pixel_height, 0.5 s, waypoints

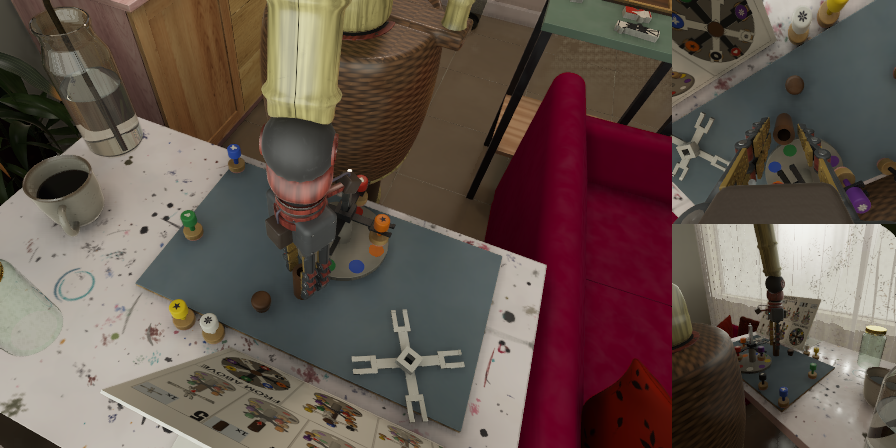R -23 605 348, 0 100 0, -64 0 77, 44. Camera 680, 4 80 59, 100 -5 0

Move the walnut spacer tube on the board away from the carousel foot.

R302272075500500500484
